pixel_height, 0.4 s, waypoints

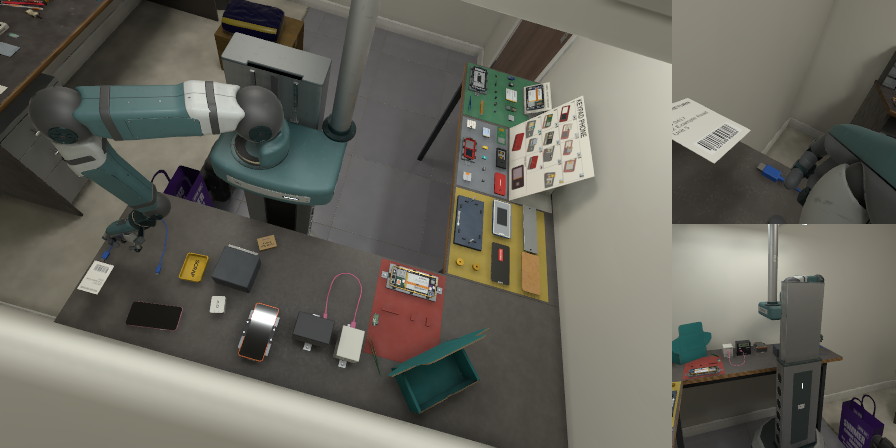R -528 1047 374, -12 92 -37, -98 -4 21, 17, tips 17 25 106, 17 69 108, 6 44 74. Base. Camera 1102, 12 89 43, 99 -14 0

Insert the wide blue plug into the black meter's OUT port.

R111244034490518498500t500500500i500500500m500500500 B500500500
